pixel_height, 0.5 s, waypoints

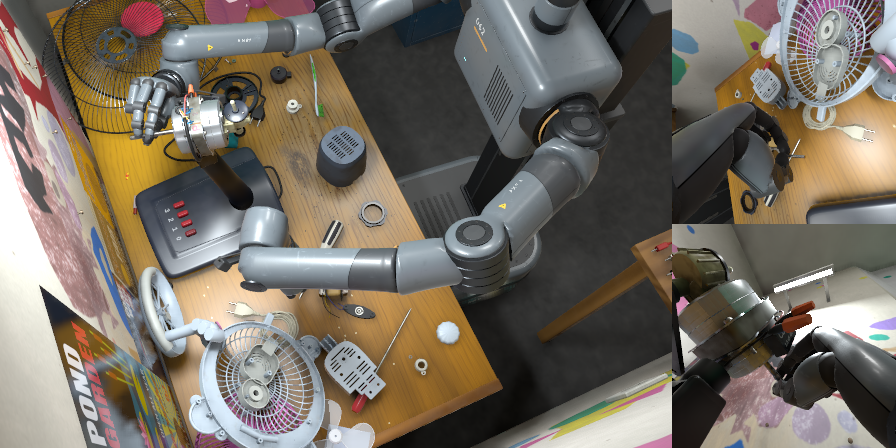R -281 987 563, -17 -4 -99, -3 -100 4, 1, tips 17 36 123, 24 53 124, 6 53 124, -14 43 56. L -60 1233 400, -16 89 42, -62 -42 66, 0, tips 17 -38 107, 24 -50 109, 6 -45 65, -13 -43 58. Base. Camera 1384, 3 93 38, 100 -4 0

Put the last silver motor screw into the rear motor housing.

R146132398500500500499t504532485i500490496m500486493r500500500 L293251235571513528500t500498499i500503498m500500500r500500500 B500500500
